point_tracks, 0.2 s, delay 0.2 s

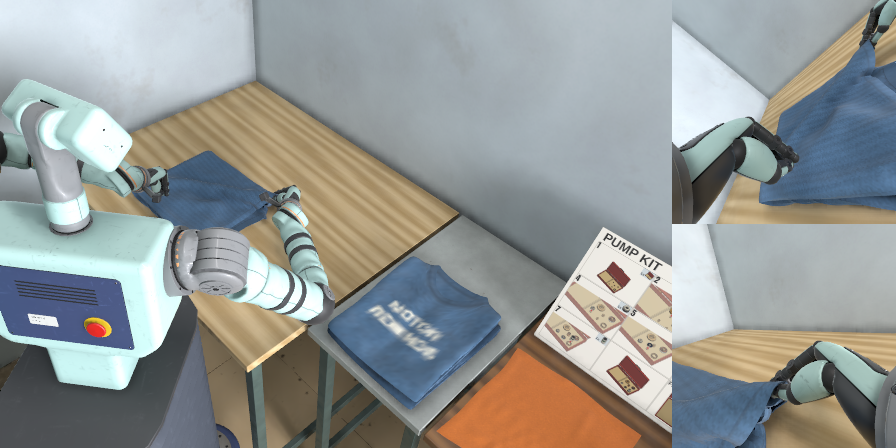R -164 -79 1701, -60 -1 80, 64 -60 47, 0, tips 12 34 105, 19 41 105, 3 41 106. L -457 -82 1607, 1 56 83, -29 79 -54, 0, tips 11 -39 101, 20 -41 105, 2 -41 105. Base. Camera 1174, 5 -72 -69
0: (300.2, 193.6, 1.605)
1: (274.0, 196.8, 1.697)
2: (278.9, 192.7, 1.706)
3: (0.012, 0.034, 0.105)
4: (0.019, 0.041, 0.105)
5: (0.003, 0.041, 0.106)
10: (150.6, 162.7, 1.508)
11: (160.7, 194.9, 1.602)
12: (164.0, 189.1, 1.612)
13: (0.011, -0.039, 0.101)
14: (0.020, -0.041, 0.105)
15: (0.002, -0.041, 0.105)
base: (0.000, 0.000, 0.000)

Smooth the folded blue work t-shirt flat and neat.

0: (300.5, 195.8, 1.604)
1: (274.2, 198.7, 1.695)
2: (279.2, 194.5, 1.705)
3: (0.015, 0.057, 0.095)
4: (0.016, 0.026, 0.098)
5: (0.004, 0.032, 0.101)
13: (0.009, -0.038, 0.101)
15: (0.003, -0.042, 0.106)
